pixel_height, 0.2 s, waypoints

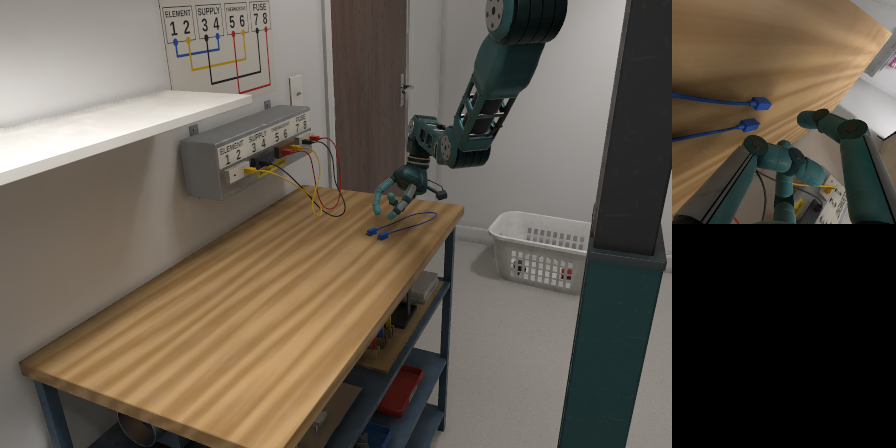R 114 539 1334, -57 62 -54, -45 -78 -43, 37, tips 0 30 107, 22 13 152, -22 13 153. Base. Camera 603, -1 39 92, 100 4 0

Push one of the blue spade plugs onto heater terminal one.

R387216059501500500501t500500499i500500500m500500500 B500500500
